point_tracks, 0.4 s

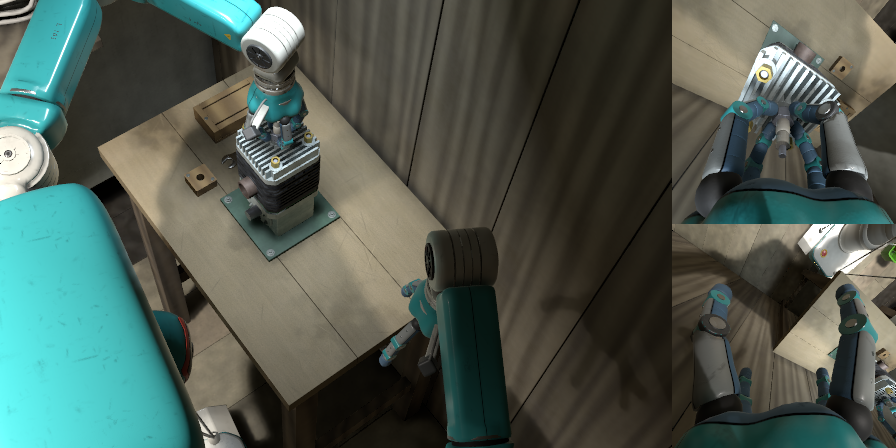R 129 146 1172, -4 50 86, -45 -78 43, 126, tips 0 -73 123, 72 0 123, 0 72 123, -72 0 123. L -93 -146 1423, -3 50 86, -92 33 -23, 21, tips 0 17 123, 18 0 122, 0 -18 123, -16 0 123. Base. Camera 1399, 4 -50 -86
0: (447.4, 295.0, 1.068)
1: (462.6, 383.0, 1.140)
2: (406.4, 289.5, 1.204)
3: (0.000, -0.073, 0.123)
4: (0.072, 0.000, 0.123)
5: (0.000, 0.072, 0.123)
6: (-0.072, 0.000, 0.123)
10: (274.0, 82.5, 1.319)
11: (263.9, 134.9, 1.418)
12: (288.2, 126.8, 1.428)
13: (0.000, 0.017, 0.123)
14: (0.018, 0.000, 0.122)
15: (0.000, -0.018, 0.123)
16: (-0.016, 0.000, 0.123)
base: (0.000, 0.000, 0.000)

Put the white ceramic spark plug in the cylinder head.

0: (447.3, 295.1, 1.068)
1: (462.5, 383.1, 1.140)
2: (406.3, 289.6, 1.204)
10: (274.3, 82.7, 1.319)
11: (272.8, 143.2, 1.411)
12: (279.6, 119.6, 1.435)
13: (0.000, 0.021, 0.123)
14: (0.019, 0.000, 0.122)
15: (0.000, -0.021, 0.123)
16: (-0.021, 0.000, 0.123)
